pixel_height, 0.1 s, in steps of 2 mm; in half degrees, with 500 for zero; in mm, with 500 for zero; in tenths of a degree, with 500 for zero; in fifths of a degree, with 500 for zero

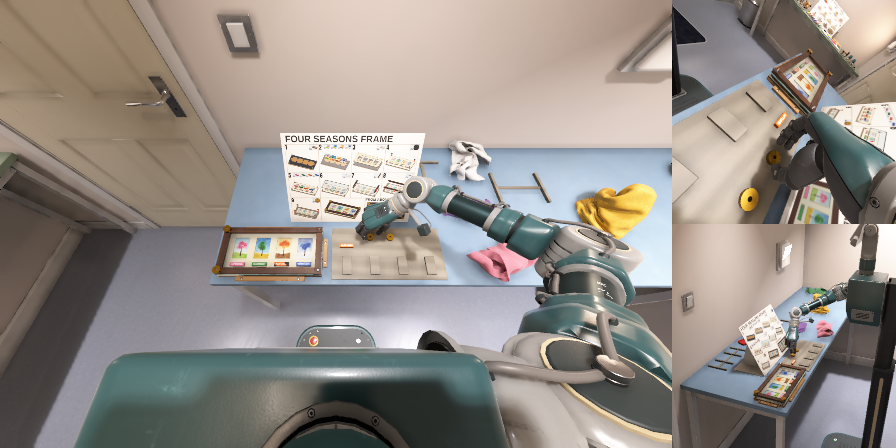R 118 669 319, 0 100 1, -98 0 -18, 30, tips 15 25 124, 24 69 125, 6 69 125, -10 40 66, -22 40 59. Base. Head 0 62. Camera 1495, 0 88 47, 100 0 0

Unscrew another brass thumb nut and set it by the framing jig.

R371229425500500500501t500500500i500500500m500500500l501499501 B500500500
